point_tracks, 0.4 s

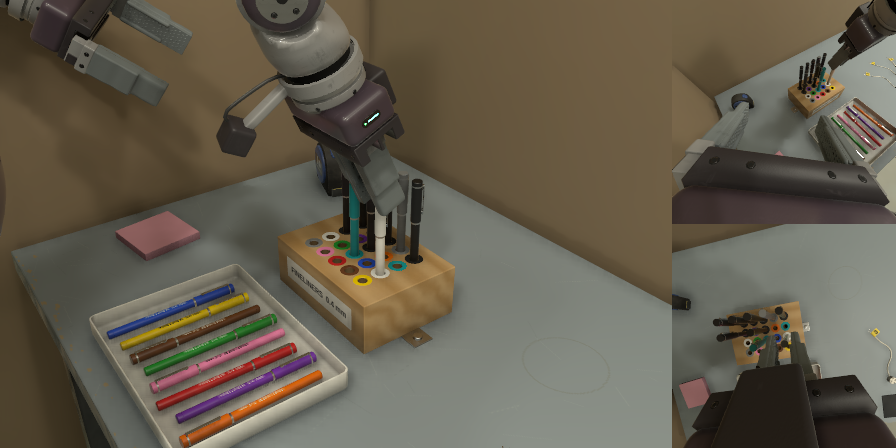R 39 -31 657, 36 66 66, 57 40 -72, 20. L -179 -169 738, 84 44 32, -9 68 -73, 94. Camera 1304, -2 -87 -50
0: (329.9, 89.0, 0.578)
1: (364.0, 182.3, 0.672)
2: (390.3, 198.2, 0.643)
10: (54.4, -0.6, 0.700)
11: (149.5, 91.3, 0.697)
12: (178.1, 35.3, 0.780)

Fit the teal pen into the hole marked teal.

0: (325.8, 42.0, 0.563)
1: (361.3, 144.3, 0.657)
2: (388.1, 158.8, 0.628)
10: (54.0, -0.5, 0.700)
11: (149.2, 91.5, 0.697)
12: (177.8, 35.4, 0.780)
